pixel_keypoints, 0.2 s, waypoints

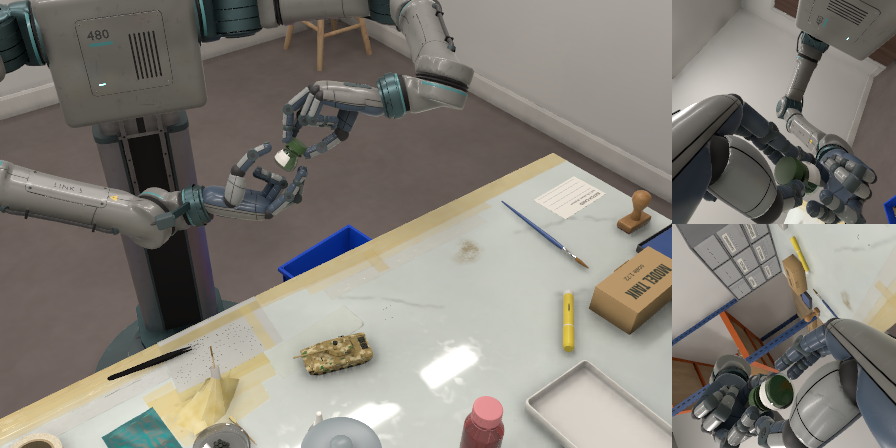R -79 -90 1028, 61 -75 -27, 79 54 29, 49, tips 15 16 122, 24 80 123, 6 80 123, -9 31 78, -19 32 71. L -53 -121 1019, -61 75 24, 79 59 17, 21, tips 14 -28 122, 24 -62 123, 6 -66 123, -8 -29 64, -17 -31 56. Camera 1565, -1 -78 -63

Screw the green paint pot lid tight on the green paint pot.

R400498500428390501463427500t500503499i500498500m500498500r500500499l500500500 L513277499469382500455368498t503487496i499504499m500508497r500500499l500500501
